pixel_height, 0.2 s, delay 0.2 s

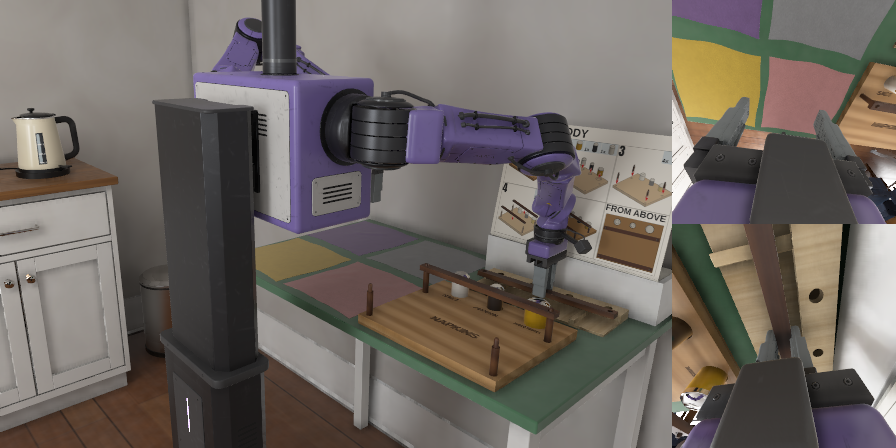R 486 530 1227, 0 100 0, 73 0 69, 21. L 69 355 1429, 0 100 0, 65 0 -76, 94. Base. Camera 567, 0 29 96, 100 -1 0

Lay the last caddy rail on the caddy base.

R543272079500500500479 L360192212 B500500500
